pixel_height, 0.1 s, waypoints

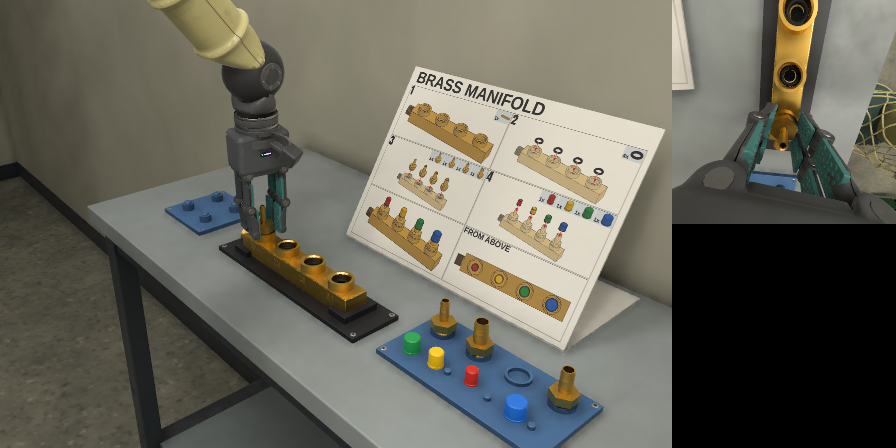R -112 467 948, 1 100 2, -87 2 -49, 30. Camera 537, 0 45 89, 100 0 0

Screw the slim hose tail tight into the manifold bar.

R261218071500531501490
